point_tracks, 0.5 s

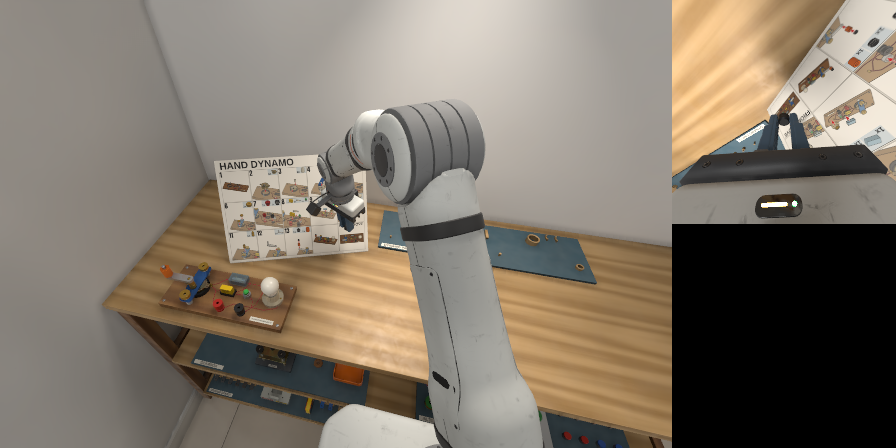R 30 2 854, 14 61 78, -72 -48 50, 16. Base. Camera 730, 0 -71 -71
0: (340.6, 194.8, 0.760)
1: (350.5, 226.9, 0.845)
2: (341.2, 220.8, 0.863)
base: (0.000, 0.000, 0.000)

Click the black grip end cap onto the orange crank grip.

0: (288.9, 200.6, 0.721)
1: (302.2, 231.3, 0.813)
2: (296.5, 228.2, 0.821)
